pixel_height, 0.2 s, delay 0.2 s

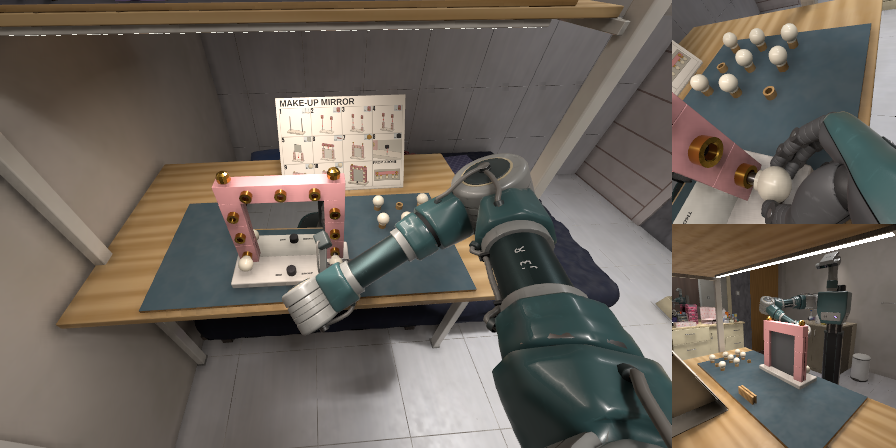R 4 530 390, -29 60 75, 95 25 17, 26, tips 15 22 124, 24 64 125, 6 62 125, -10 43 56, -22 42 51. Base. Head -17 45. Camera 591, 0 71 71, 100 0 0

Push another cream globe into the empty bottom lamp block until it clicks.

R337263062500500500485t501510498i499494498m500496499r500500500l501499500 B500500500
